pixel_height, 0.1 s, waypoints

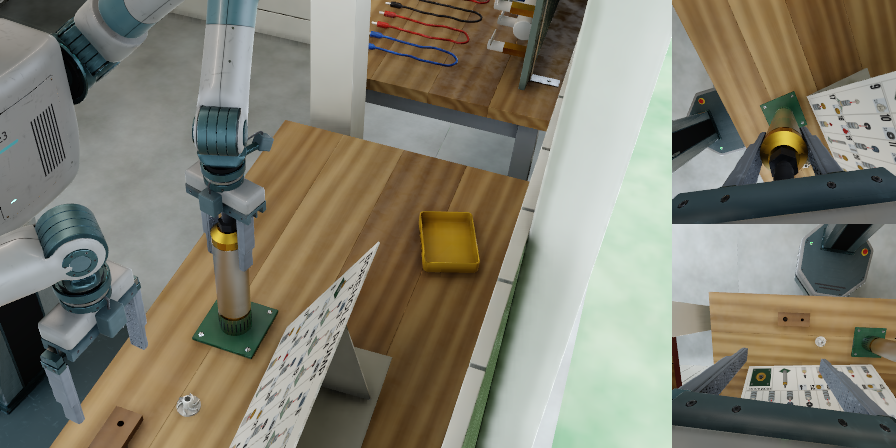R -291 955 693, 0 100 0, 46 0 89, 128. L -156 1026 1000, -1 100 0, 82 1 -58, 59. Base. Camera 1221, 2 69 72, 100 -2 0

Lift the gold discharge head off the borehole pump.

R106373266500500500500 L228250200500500499489 B500500500
